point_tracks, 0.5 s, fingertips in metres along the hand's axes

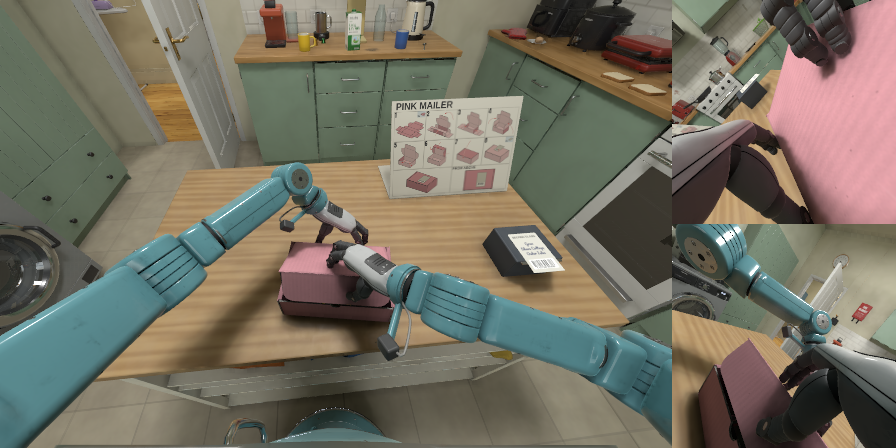R 13 108 485, -36 45 82, -51 -83 23, 57, tips 17 13 125, 20 83 126, 4 86 125. L 10 53 646, 0 66 75, -100 -5 4, 96, tips 15 12 123, 21 -104 125, 4 -106 125. Base. Head 0 49. Camera 1377, 0 -66 -75
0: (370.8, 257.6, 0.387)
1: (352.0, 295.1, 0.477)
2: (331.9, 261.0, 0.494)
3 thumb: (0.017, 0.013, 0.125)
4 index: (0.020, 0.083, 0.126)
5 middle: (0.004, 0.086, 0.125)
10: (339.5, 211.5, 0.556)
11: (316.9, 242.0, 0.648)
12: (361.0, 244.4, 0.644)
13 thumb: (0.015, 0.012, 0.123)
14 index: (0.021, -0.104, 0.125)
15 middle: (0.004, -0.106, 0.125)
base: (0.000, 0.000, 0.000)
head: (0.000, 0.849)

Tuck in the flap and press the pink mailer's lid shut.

0: (380.1, 268.9, 0.411)
1: (351.3, 293.4, 0.505)
2: (333.5, 269.6, 0.505)
3 thumb: (0.017, 0.021, 0.124)
4 index: (0.020, 0.078, 0.125)
5 middle: (0.004, 0.081, 0.125)
10: (339.6, 211.6, 0.556)
11: (316.9, 242.0, 0.649)
12: (361.0, 244.5, 0.644)
14 index: (0.021, -0.105, 0.124)
